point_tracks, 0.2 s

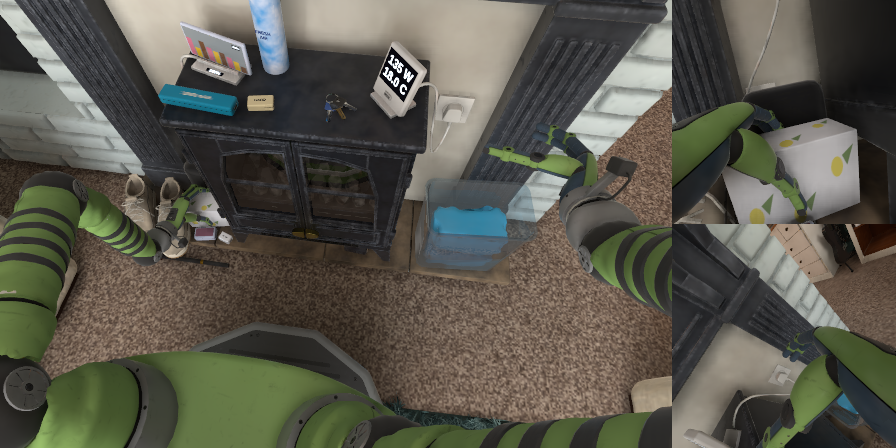R 297 -136 629, -56 -56 61, 83 -31 47, 118, tips 15 -28 141, 23 110 144, 6 110 144. L -419 -49 1258, 44 -9 89, 3 100 9, 81, tips 15 7 145, 23 -92 143, 6 -86 144. Camera 1260, -1 -45 -89
0: (586.8, 175.2, 0.555)
1: (489.6, 148.9, 0.597)
2: (540.9, 131.3, 0.661)
3: (0.015, -0.028, 0.141)
4: (0.023, 0.110, 0.144)
5: (0.006, 0.110, 0.144)
10: (177.6, 210.4, 1.151)
11: (207.9, 223.4, 1.263)
12: (206.1, 192.5, 1.254)
13: (0.015, 0.007, 0.145)
14: (0.023, -0.092, 0.143)
15: (0.006, -0.086, 0.144)

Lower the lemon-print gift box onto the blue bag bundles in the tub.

0: (586.9, 175.3, 0.556)
1: (489.7, 148.9, 0.597)
2: (540.9, 131.3, 0.661)
10: (173.5, 205.8, 1.126)
11: (204.6, 217.4, 1.237)
12: (203.2, 190.5, 1.230)
13: (0.015, -0.003, 0.147)
14: (0.023, -0.087, 0.144)
15: (0.006, -0.080, 0.143)
